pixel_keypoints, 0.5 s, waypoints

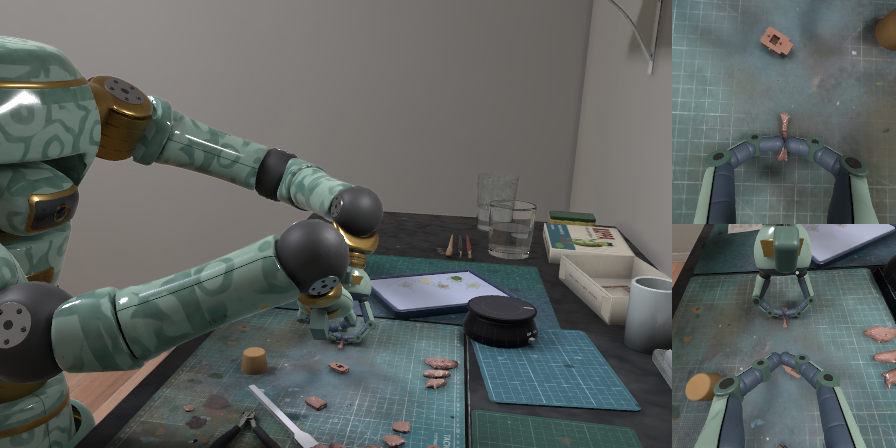R -4 116 717, 10 50 86, 99 6 -15, 0, tips 0 -7 95, 0 1 96. L 8 151 798, -11 97 -20, -98 -8 19, 0, tips 0 6 84, 0 -5 85. Camera 1081, 2 -97 -24

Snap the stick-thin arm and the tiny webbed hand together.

R482585501485651501506654500t500498501i500504501 L519532500502672500514674501t500498499i500504498
